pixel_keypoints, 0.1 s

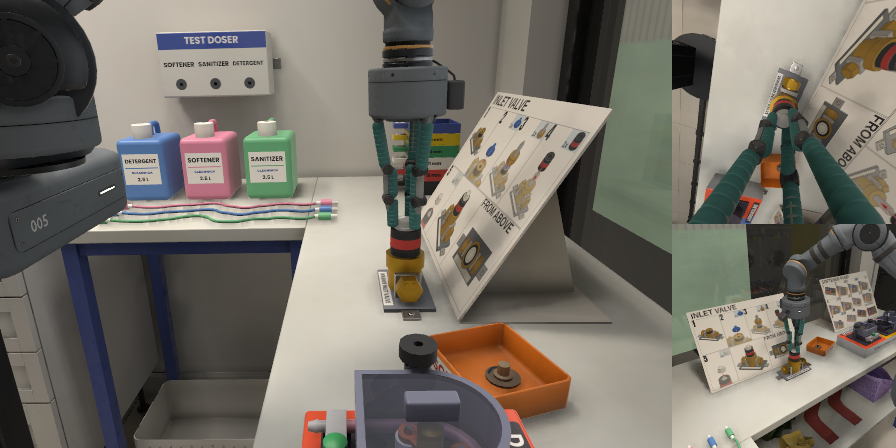R 98 -11 644, 4 95 31, 46 -29 84, 21. Camera 311, -2 -95 -32

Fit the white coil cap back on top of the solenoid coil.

R569355499566487512571482486
